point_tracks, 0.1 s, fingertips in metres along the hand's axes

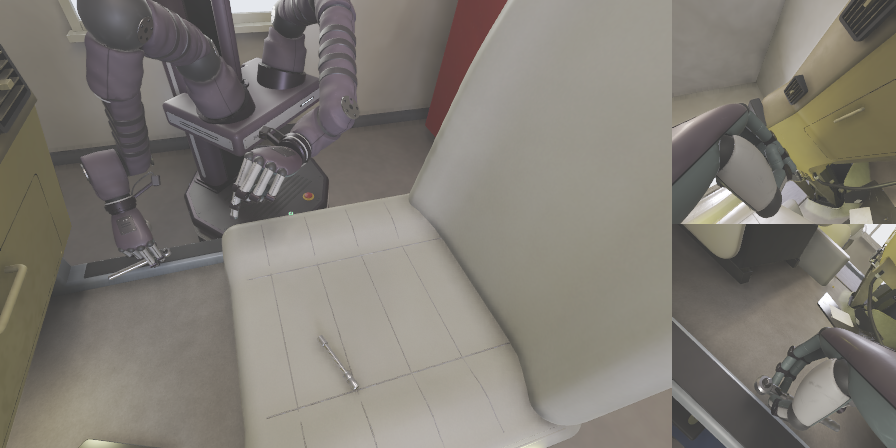R -472 82 890, -4 61 79, 47 71 -52, 7, tips 15 30 139, 23 53 140, 7 52 141, -9 36 58, -23 35 52. L -172 -20 583, -47 88 -5, 14 13 98, 0, tips 22 -47 90, 16 -43 141, 6 -35 80, -9 -32 71, -22 -32 63. Camera 820, 4 -67 -74
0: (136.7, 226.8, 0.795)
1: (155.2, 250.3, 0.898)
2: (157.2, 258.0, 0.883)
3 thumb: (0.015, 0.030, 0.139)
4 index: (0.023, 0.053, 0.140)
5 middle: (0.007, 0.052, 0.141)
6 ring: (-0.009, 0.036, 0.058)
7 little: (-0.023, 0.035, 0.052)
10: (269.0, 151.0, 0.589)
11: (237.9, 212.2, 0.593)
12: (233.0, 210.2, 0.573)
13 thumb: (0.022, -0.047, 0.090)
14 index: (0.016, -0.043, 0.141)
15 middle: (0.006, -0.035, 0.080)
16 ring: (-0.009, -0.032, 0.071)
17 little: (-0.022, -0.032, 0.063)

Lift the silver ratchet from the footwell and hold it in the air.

0: (131.5, 223.9, 0.808)
1: (150.5, 250.6, 0.905)
2: (150.2, 256.5, 0.892)
3 thumb: (0.018, 0.055, 0.130)
4 index: (0.021, 0.040, 0.134)
5 middle: (0.006, 0.039, 0.134)
7 little: (-0.023, 0.034, 0.053)
10: (269.0, 150.9, 0.590)
11: (237.9, 212.1, 0.593)
12: (233.0, 210.2, 0.573)
13 thumb: (0.022, -0.046, 0.090)
15 middle: (0.006, -0.035, 0.081)
